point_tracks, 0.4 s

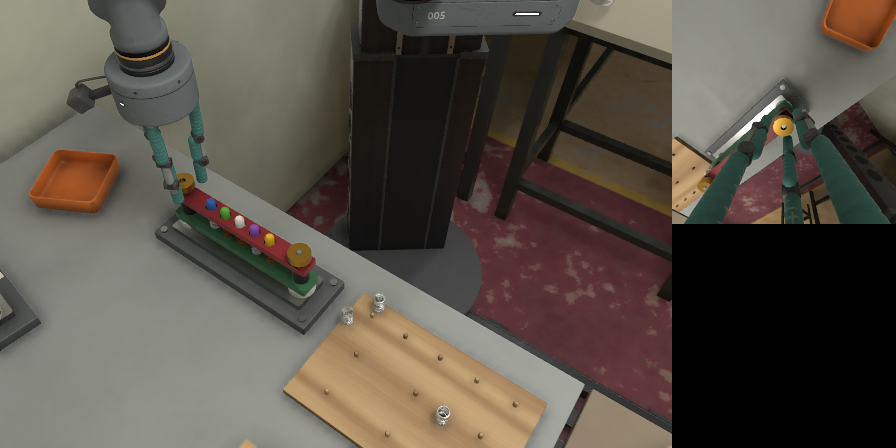R -217 -63 861, 1 64 77, -82 -43 38, 40. Base. Camera 737, 0 -64 -77
0: (161.5, 112.0, 0.769)
1: (196.4, 187.2, 0.850)
2: (165.8, 170.0, 0.873)
base: (0.000, 0.000, 0.000)

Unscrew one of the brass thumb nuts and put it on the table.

0: (162.0, 112.6, 0.769)
1: (185.2, 188.5, 0.849)
2: (176.9, 169.7, 0.873)
